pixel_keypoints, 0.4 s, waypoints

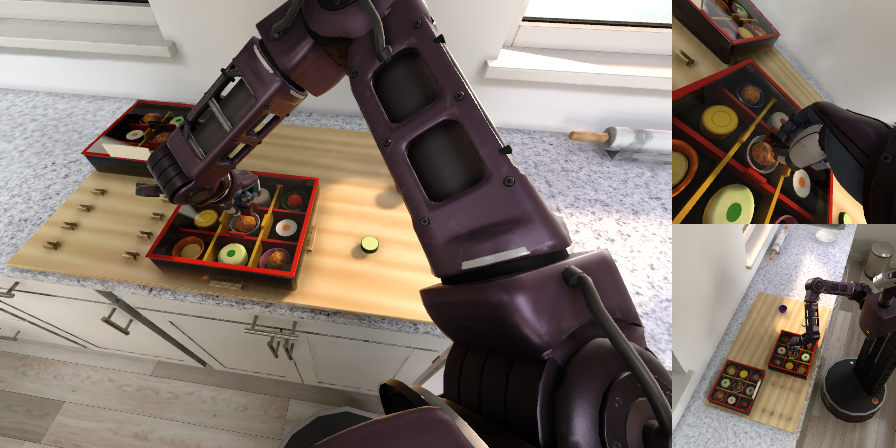R -183 -29 560, 0 62 78, 13 -78 62, 9, tips 13 32 103, 19 53 104, 3 53 104, -8 34 56, -18 33 50. Base. Camera 1420, 0 -62 -79

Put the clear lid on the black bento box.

R383400499399486495406465503t500496500i500503500m500502500r500500500l500500500 B500500500
